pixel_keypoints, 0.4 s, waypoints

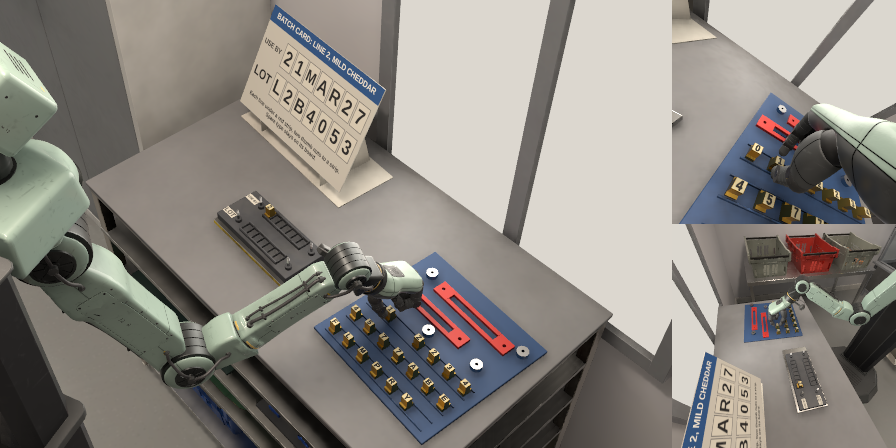R 114 171 1781, 0 68 73, 83 -40 38, 9, tips 19 36 149, 21 77 151, 8 52 89, -13 48 79. Camera 2249, 0 -68 -73

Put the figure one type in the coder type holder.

R556570504548629504559620503t500500500i500500500m500500500r500500500
